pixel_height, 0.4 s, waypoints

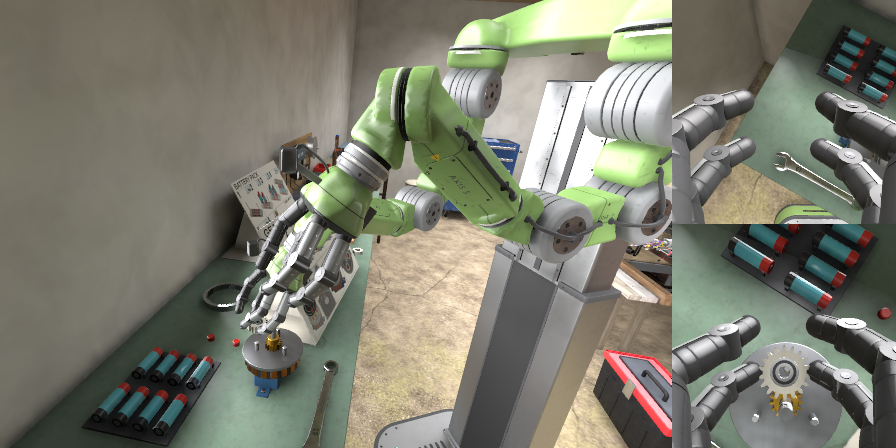R -130 415 552, -51 83 -24, -43 -1 90, 29, tips 18 -23 146, 18 23 146, -18 24 147, -18 -24 147. L -51 217 369, -54 82 -18, -32 0 95, 39, tips 19 28 146, 18 -28 147, -18 -28 147, -18 28 146. Base. Camera 564, 3 36 93, 100 -8 0

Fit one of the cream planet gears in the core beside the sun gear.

R251329119499500500500t500500500i500500500m500479493r500522493 L279277347t500500500i500500500m500500501r500500500 B500500500
